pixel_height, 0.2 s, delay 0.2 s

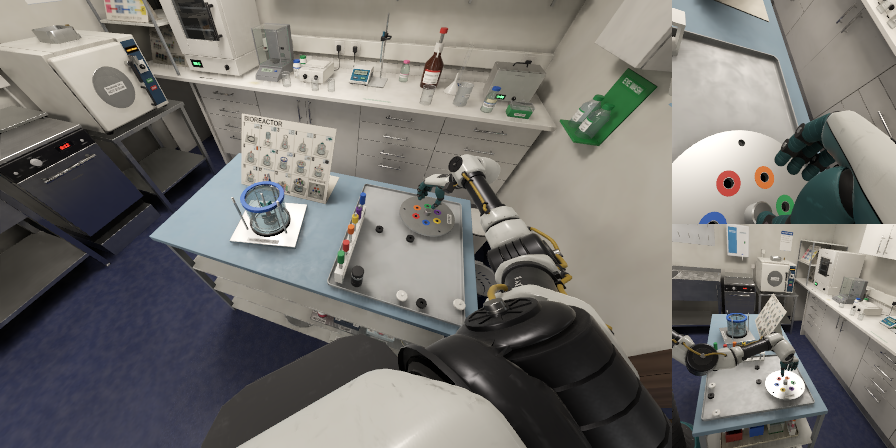R 341 590 605, -1 100 0, -56 -1 83, 43, tips 15 17 125, 21 75 126, 4 75 126, -12 76 122, -28 78 109. Base. Head -25 50. Camera 688, 0 77 64, 100 0 0

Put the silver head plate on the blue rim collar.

R431203087500486500498t500501500i499499500m499500500r500500500l500500500 B500500500 E501500
